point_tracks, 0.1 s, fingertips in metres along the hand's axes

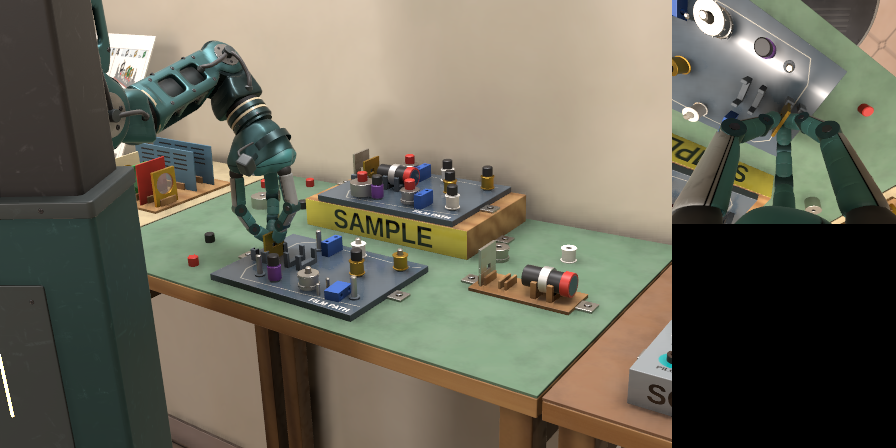R -95 10 1227, 9 95 29, -79 -11 60, 3, tips 0 -13 153, 7 4 152, -7 4 152. Base. Camera 480, -6 -94 -35
0: (260.0, 148.7, 1.192)
1: (275.5, 230.7, 1.220)
2: (263.6, 228.8, 1.234)
3 thumb: (0.000, -0.013, 0.153)
4 index: (0.007, 0.004, 0.152)
5 middle: (-0.007, 0.004, 0.152)
base: (0.000, 0.000, 0.000)

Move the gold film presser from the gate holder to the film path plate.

0: (259.7, 145.5, 1.190)
1: (275.8, 227.8, 1.217)
2: (262.7, 225.8, 1.233)
3 thumb: (0.000, -0.015, 0.153)
4 index: (0.009, 0.005, 0.152)
5 middle: (-0.008, 0.004, 0.152)
